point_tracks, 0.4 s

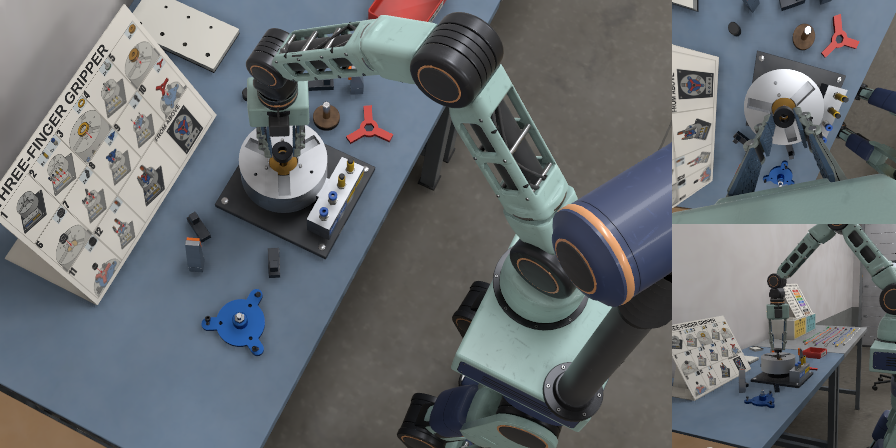R -92 -133 1903, -1 39 92, 100 -4 2, 35. Base. Camera 1849, 1 -39 -92
0: (278.2, 110.3, 1.793)
1: (264.8, 145.1, 1.903)
2: (297.2, 143.9, 1.904)
base: (0.000, 0.000, 0.000)

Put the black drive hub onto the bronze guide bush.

0: (278.8, 110.2, 1.795)
1: (275.4, 144.6, 1.905)
2: (287.3, 144.2, 1.905)
